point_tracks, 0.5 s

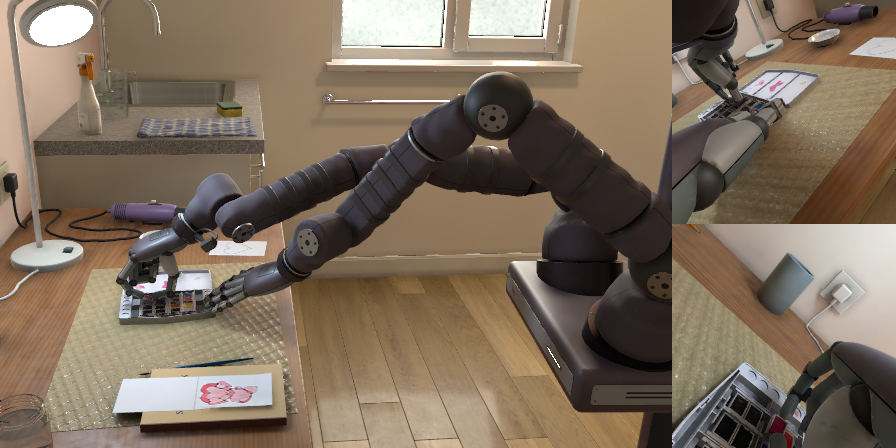R -365 147 1411, -22 91 35, -95 -11 -29, 5, tips 16 26 122, 17 56 122, 7 37 68, -9 35 60, -22 34 54. L -121 177 1399, 1 81 59, 96 16 -24, 32, tips 61 -118 83, 27 -159 110, 4 -171 115, -18 -162 110, -41 -137 95. Camera 653, 2 -94 -35
0: (154.2, 243.2, 1.369)
1: (152.7, 299.6, 1.415)
2: (139.4, 298.5, 1.408)
3: (0.016, 0.026, 0.122)
4: (0.017, 0.056, 0.122)
5: (0.007, 0.037, 0.068)
6: (-0.009, 0.035, 0.060)
7: (-0.022, 0.034, 0.054)
10: (267.8, 266.8, 1.328)
11: (284.7, 317.8, 1.393)
12: (259.3, 312.6, 1.405)
13: (0.061, -0.118, 0.083)
14: (0.027, -0.159, 0.110)
15: (0.004, -0.171, 0.115)
16: (-0.018, -0.162, 0.110)
17: (-0.041, -0.137, 0.095)

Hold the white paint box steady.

0: (154.5, 245.3, 1.370)
1: (151.7, 301.5, 1.416)
2: (141.1, 300.6, 1.410)
3: (0.016, 0.028, 0.121)
4: (0.018, 0.051, 0.120)
7: (-0.022, 0.034, 0.055)
10: (267.5, 268.0, 1.330)
11: (285.0, 318.7, 1.394)
12: (260.4, 314.0, 1.407)
13: (0.062, -0.118, 0.082)
15: (0.004, -0.167, 0.120)
16: (-0.020, -0.160, 0.112)
17: (-0.042, -0.139, 0.094)
